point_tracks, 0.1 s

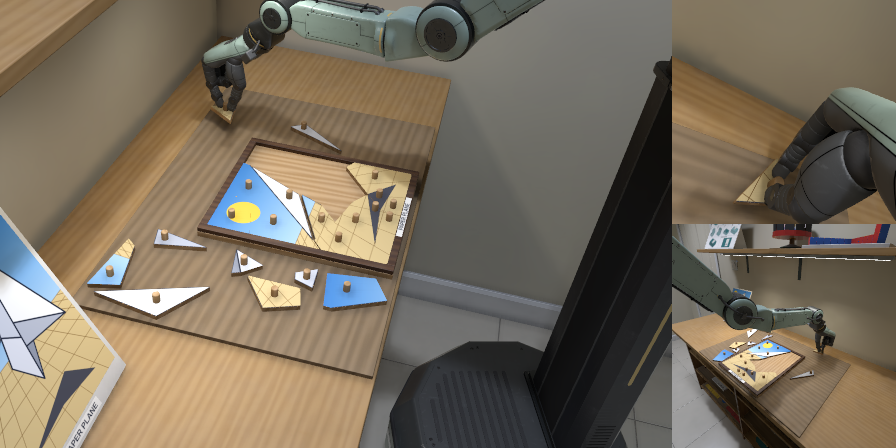R -237 -262 1567, -8 76 64, -87 -37 32, 1, tips 19 40 149, 22 67 151, 8 53 80, -13 50 71. Base. Camera 895, 8 -76 -64
0: (223.1, 48.8, 1.489)
1: (227.9, 101.7, 1.563)
2: (219.9, 98.7, 1.570)
3: (0.019, 0.040, 0.149)
4: (0.022, 0.067, 0.151)
5: (0.008, 0.053, 0.080)
6: (-0.013, 0.050, 0.071)
base: (0.000, 0.000, 0.000)

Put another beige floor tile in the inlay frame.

0: (230.9, 47.7, 1.464)
1: (235.6, 101.2, 1.539)
2: (227.0, 98.8, 1.544)
3: (0.020, 0.046, 0.147)
4: (0.023, 0.060, 0.149)
